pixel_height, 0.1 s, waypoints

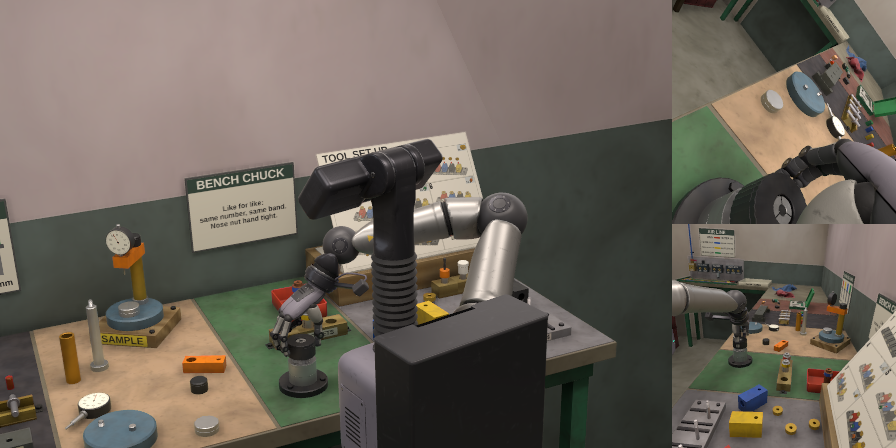R -97 782 1522, 0 100 0, -91 0 -41, 51, tips 11 6 105, 20 70 105, 4 70 105, -8 36 47. Base. Camera 867, -1 34 94, 100 4 0

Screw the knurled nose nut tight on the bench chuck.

R300345084500435500517t501492499i500508500m501509500r500499503 B500500500
